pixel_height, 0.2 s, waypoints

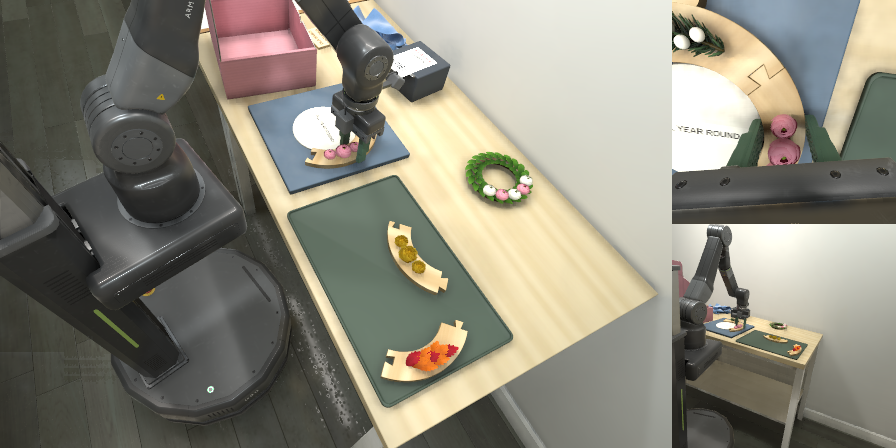R 77 633 618, 0 100 0, 63 0 -78, 45. Base. Camera 665, 5 83 55, 100 -6 0

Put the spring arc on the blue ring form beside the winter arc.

R352149030500500500517 B500500500
